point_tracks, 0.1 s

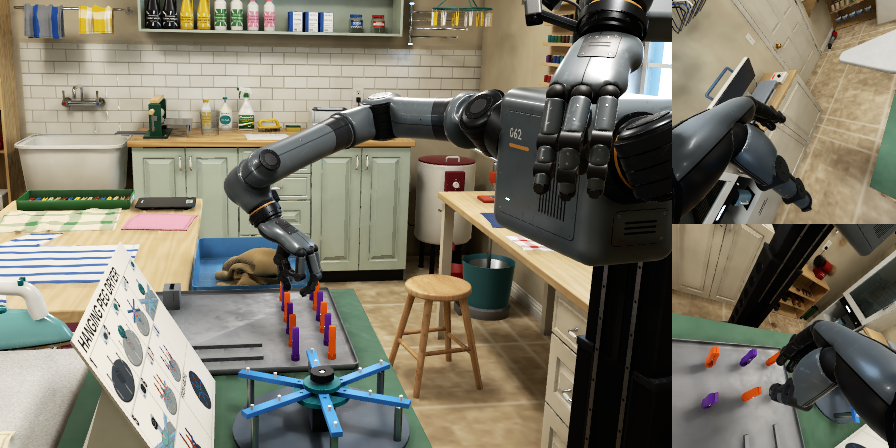R -76 119 1457, -2 97 23, 88 13 -45, 27, tips 17 25 123, 25 69 125, 6 69 124, -13 40 67. L 225 -51 729, -1 97 25, 47 -21 86, 96, tips 17 13 122, 29 -106 123, 6 -107 125, -18 -107 121. Base. Camera 605, 2 -97 -24
0: (296.5, 224.2, 1.429)
1: (285.6, 282.5, 1.468)
2: (306.5, 286.5, 1.446)
3: (0.017, 0.025, 0.123)
4: (0.025, 0.069, 0.125)
5: (0.006, 0.069, 0.124)
6: (-0.013, 0.040, 0.067)
10: (579.5, 43.2, 0.699)
11: (579.2, 162.2, 0.778)
12: (554.7, 180.4, 0.679)
13: (0.017, 0.013, 0.122)
14: (0.029, -0.106, 0.123)
15: (0.006, -0.107, 0.125)
16: (-0.018, -0.107, 0.121)
base: (0.000, 0.000, 0.000)

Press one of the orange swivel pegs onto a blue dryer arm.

0: (291.5, 222.1, 1.488)
1: (280.1, 279.0, 1.521)
2: (302.8, 280.8, 1.513)
6: (-0.013, 0.040, 0.066)
10: (579.6, 43.4, 0.699)
11: (579.4, 162.4, 0.778)
12: (554.9, 180.7, 0.679)
